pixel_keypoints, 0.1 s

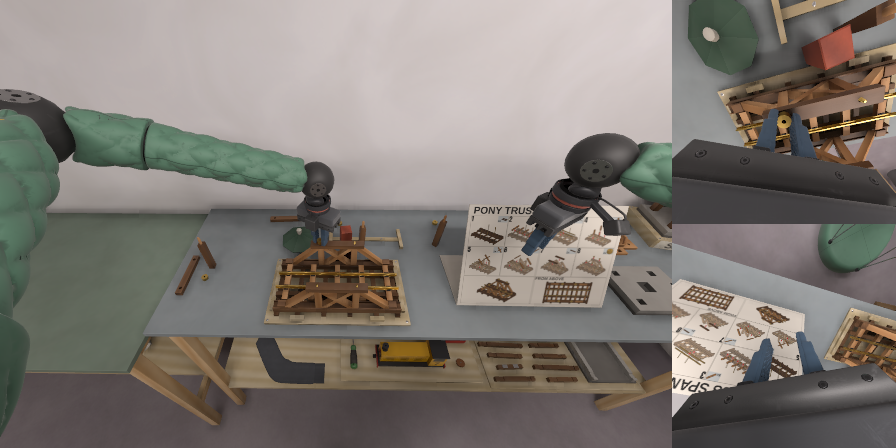R 437 47 579, 1 73 69, -89 32 -33, 34. L -47 46 780, 1 73 69, 88 32 -35, 18. Base. Head 1 43. Camera 1596, 0 -73 -69

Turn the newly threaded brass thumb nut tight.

R729467500 L481475500486524504481521496 B500500500 E499500
